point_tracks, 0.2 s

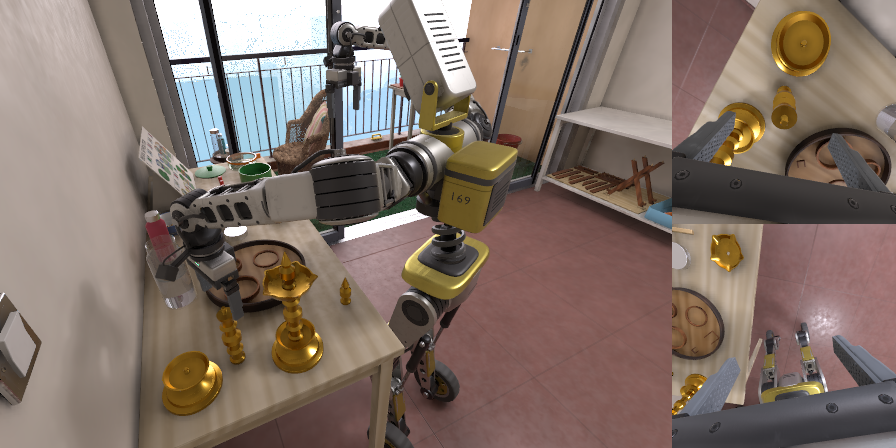R 26 -361 1062, 2 84 54, 66 -42 62, 110. L -235 152 687, 3 84 54, -73 -35 58, 110. Base. Camera 689, -2 -84 -54
0: (342.9, 67.3, 0.997)
1: (329.5, 113.1, 1.022)
2: (356.2, 104.6, 1.102)
10: (206.3, 250.7, 0.623)
11: (203.9, 283.0, 0.725)
12: (237.9, 313.6, 0.649)
base: (0.000, 0.000, 0.000)

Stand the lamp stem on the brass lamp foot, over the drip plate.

10: (207.3, 254.4, 0.627)
11: (209.6, 290.3, 0.718)
12: (232.9, 311.6, 0.665)
